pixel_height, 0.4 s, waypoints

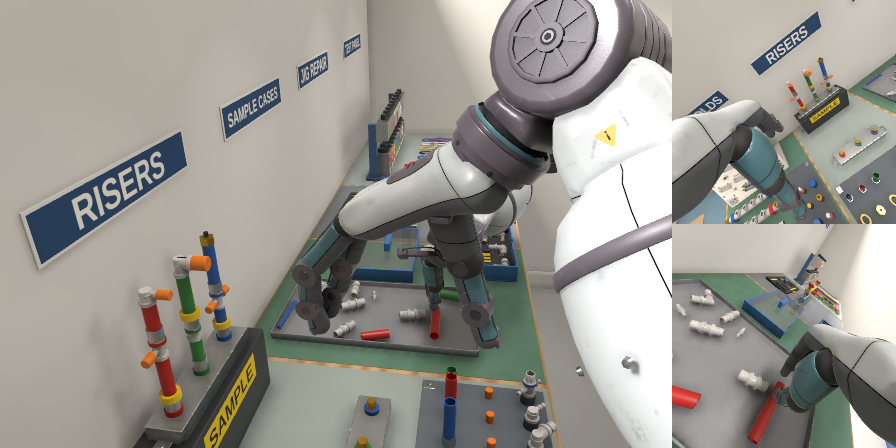R 178 652 1013, 0 100 5, 4 -5 100, 11, tips 22 36 153, 23 80 155, 9 54 93. L 41 270 388, 0 100 0, 94 0 -33, 119, tips 22 14 152, 30 -130 154, 6 -130 154. Base. Camera 714, -2 41 91, 100 6 0

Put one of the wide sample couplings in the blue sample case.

R427300052500503500501t500499500i499501500m500500500 L401315445500500500500 B500500500
